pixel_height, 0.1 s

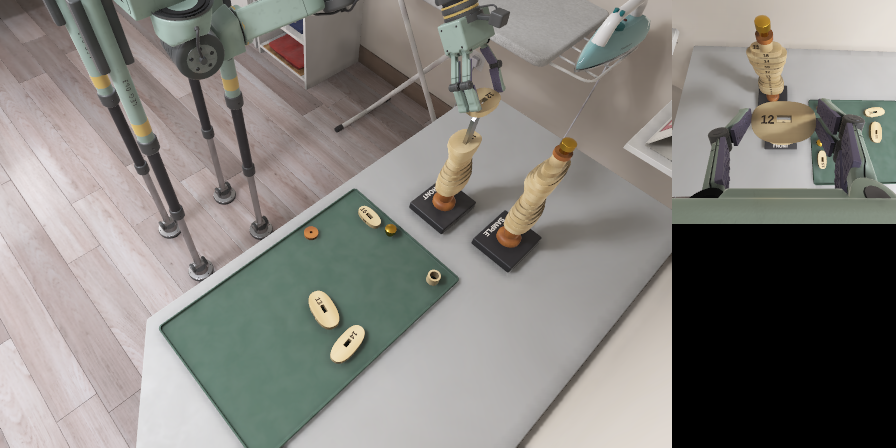R 301 576 690, 41 77 -49, -74 -4 -67, 81. Base. Camera 937, 3 83 56, 100 -4 0

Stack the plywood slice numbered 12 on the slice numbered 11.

R482095358500500500490 B500500500
